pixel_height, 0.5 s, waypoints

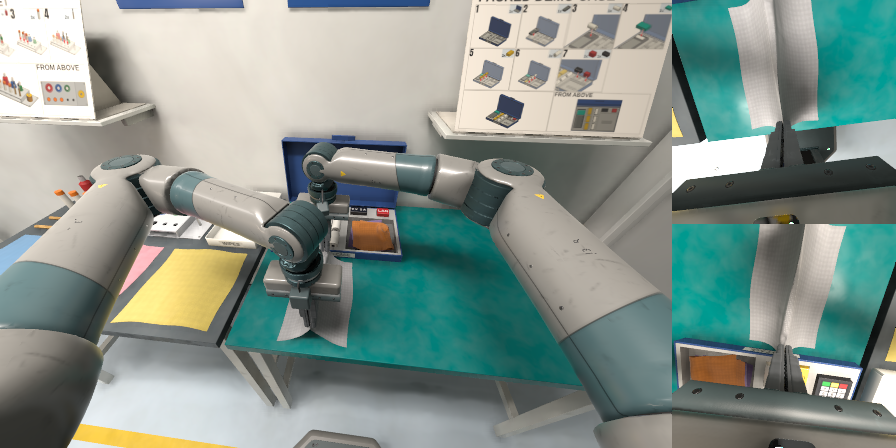R -31 477 462, 0 100 0, -100 0 10, 2. L -54 476 241, 0 100 0, 100 0 -9, 2. Base. Head 6 40. Camera 553, 0 65 76, 100 0 0

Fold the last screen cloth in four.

R335237113500501500498 L323312113500501500498 B500500500 E500499
